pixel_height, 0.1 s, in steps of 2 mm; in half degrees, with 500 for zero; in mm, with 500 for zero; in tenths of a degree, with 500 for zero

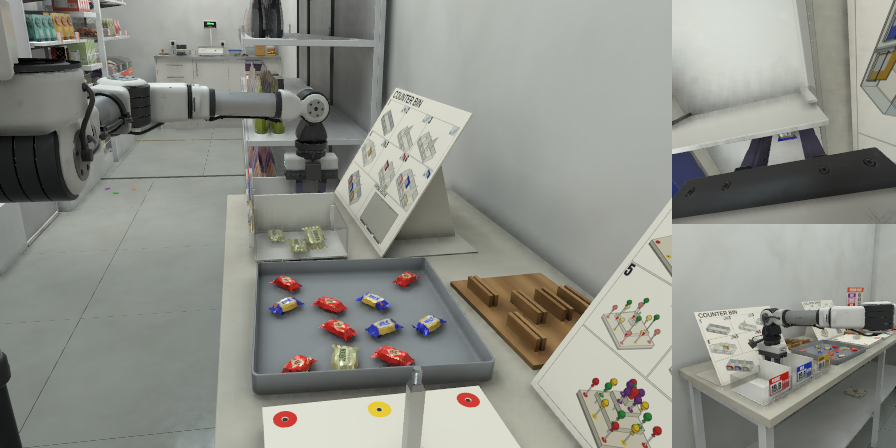R -50 374 1112, -1 100 0, 98 1 18, 35. Base. Camera 1247, 1 35 94, 100 -2 0

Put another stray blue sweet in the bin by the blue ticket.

R309207437500500500507
